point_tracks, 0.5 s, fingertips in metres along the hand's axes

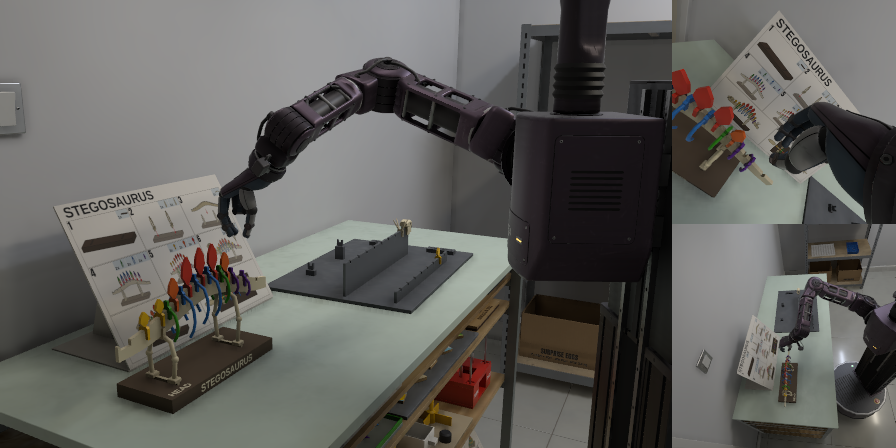R -169 11 1122, 0 96 26, -90 -11 42, 16, tips 13 25 105, 20 53 105, 5 53 106, -8 34 55, -18 33 50. Base. Camera 474, 0 -98 -22
0: (235.2, 161.4, 1.090)
1: (246.7, 230.7, 1.115)
2: (229.7, 228.2, 1.130)
3 thumb: (0.013, 0.025, 0.105)
4 index: (0.020, 0.053, 0.105)
5 middle: (0.005, 0.053, 0.106)
6 ring: (-0.008, 0.034, 0.055)
7 little: (-0.018, 0.033, 0.050)
base: (0.000, 0.000, 0.000)

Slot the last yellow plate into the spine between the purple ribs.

0: (279.4, 157.2, 1.203)
1: (288.9, 220.4, 1.225)
2: (272.9, 218.3, 1.241)
